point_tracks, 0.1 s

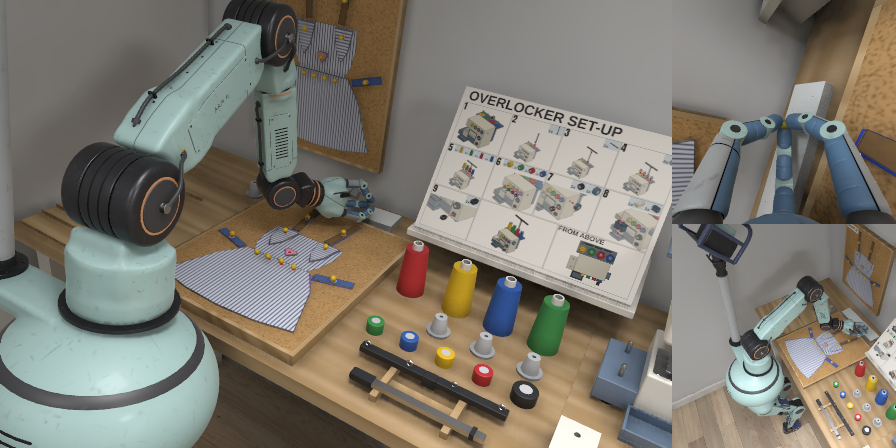R 74 -47 1399, 78 12 62, -37 88 30, 6, tips 0 -10 146, 10 5 146, -9 6 146. Base. Camera 668, 9 -87 -49
0: (326.3, 195.3, 1.325)
1: (368.7, 198.0, 1.395)
2: (364.4, 207.7, 1.403)
3: (0.000, -0.010, 0.146)
4: (0.010, 0.005, 0.146)
5: (-0.009, 0.006, 0.146)
base: (0.000, 0.000, 0.000)

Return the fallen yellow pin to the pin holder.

0: (326.0, 195.7, 1.327)
1: (367.7, 199.8, 1.398)
2: (364.4, 207.3, 1.404)
3: (0.000, -0.004, 0.143)
4: (0.002, 0.000, 0.141)
5: (-0.001, 0.001, 0.142)
